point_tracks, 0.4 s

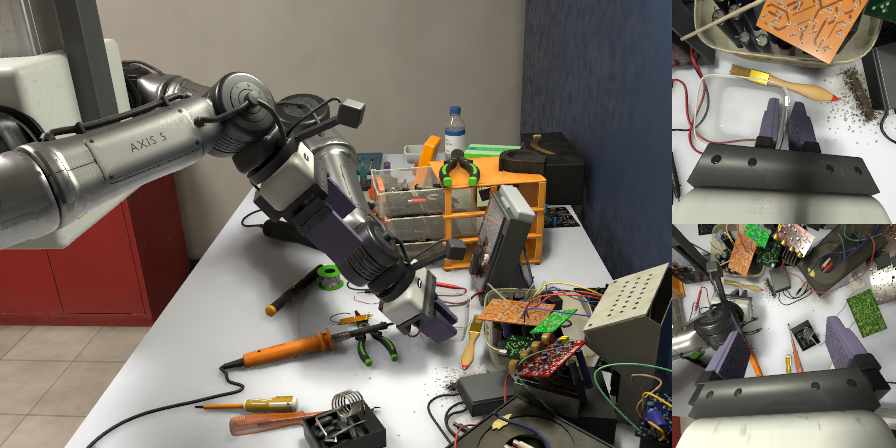R 5 2 726, 67 67 31, 4 39 -92, 94. L 162 155 962, 69 65 31, -19 58 -79, 16. Base. Camera 1322, -7 -92 -39
0: (265.8, 150.7, 0.689)
1: (337.4, 207.0, 0.779)
2: (341.8, 246.2, 0.674)
10: (389.2, 275.9, 0.925)
11: (441.2, 333.9, 0.948)
12: (442.5, 317.3, 0.976)
base: (0.000, 0.000, 0.000)

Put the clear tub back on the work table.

0: (265.5, 150.8, 0.689)
1: (337.2, 207.1, 0.779)
2: (341.6, 246.4, 0.674)
10: (385.6, 272.6, 0.922)
11: (437.7, 332.8, 0.942)
12: (439.4, 312.6, 0.977)
